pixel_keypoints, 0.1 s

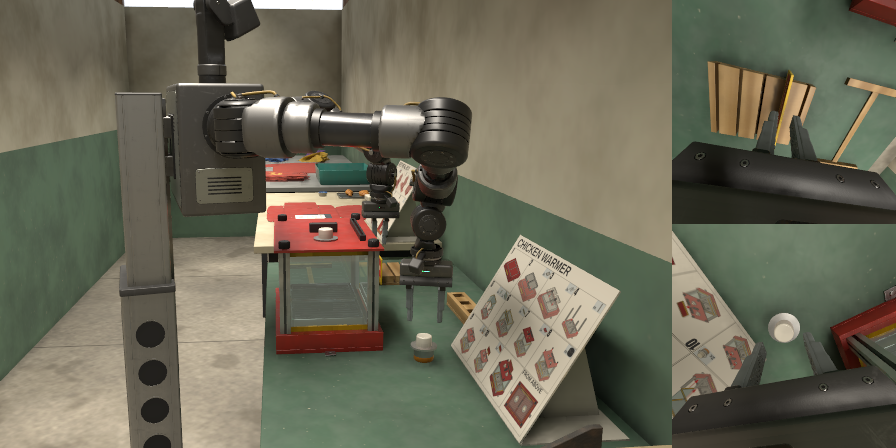R 194 200 1359, 0 98 20, -99 -4 17, 53. L 135 50 1932, -2 98 20, -99 0 -10, 18. Base. Camera 566, 0 -98 -20

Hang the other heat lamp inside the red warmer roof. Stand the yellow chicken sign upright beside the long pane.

R589558501 L543467502 B500500500
